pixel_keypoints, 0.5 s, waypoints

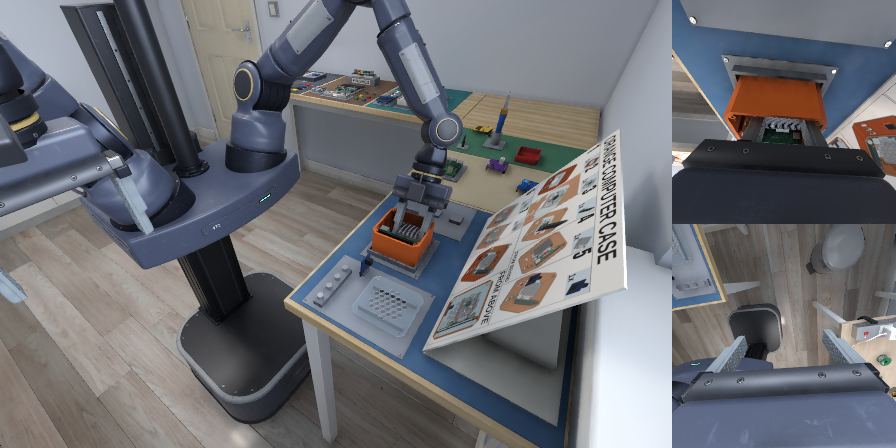R -261 28 317, 3 78 63, -62 51 -60, 110. L 160 21 675, -23 94 25, 83 33 -46, 47. Base. Camera 484, -4 -78 -62

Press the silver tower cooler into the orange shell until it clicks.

R166375501 L587439494582525499558511493 B501499500
